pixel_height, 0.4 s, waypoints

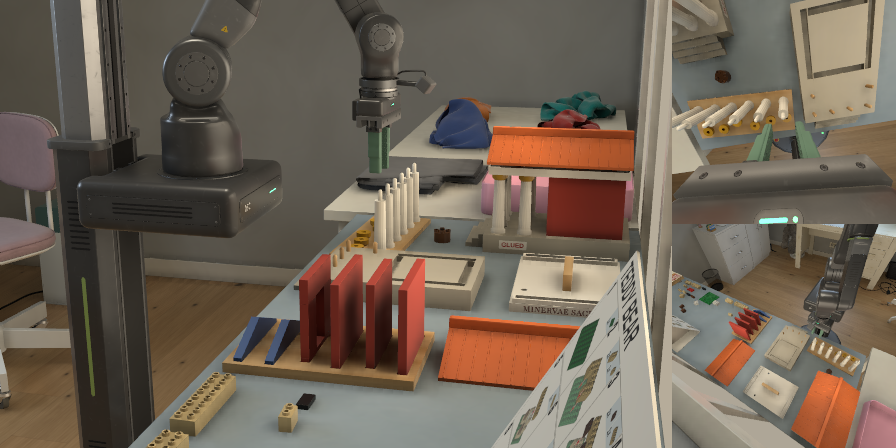R 73 345 1647, 0 100 0, -35 0 -94, 32. Base. Camera 521, 0 27 96, 100 1 0

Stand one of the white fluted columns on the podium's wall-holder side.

R379207097
